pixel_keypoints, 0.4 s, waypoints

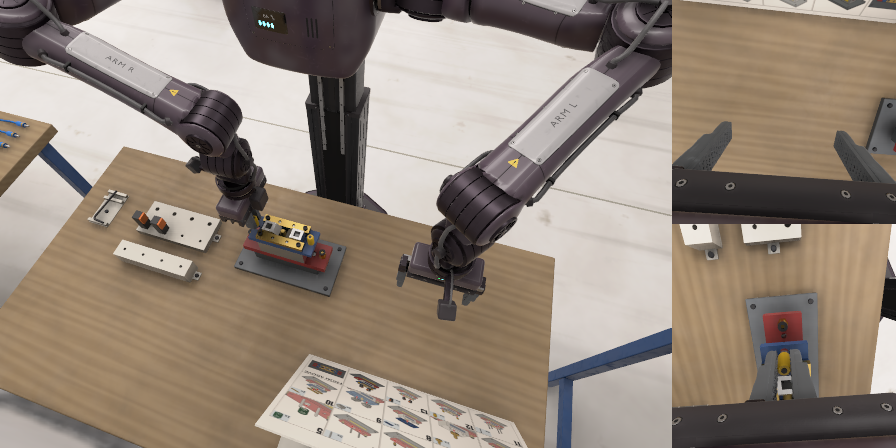R -174 -10 818, 3 49 87, 31 -83 46, 12. L 179 119 714, 3 49 87, -95 -25 17, 110. Base. Camera 857, -3 -49 -87

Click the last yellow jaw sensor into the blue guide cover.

R404446509416500512420488505 L610556500 B500500500
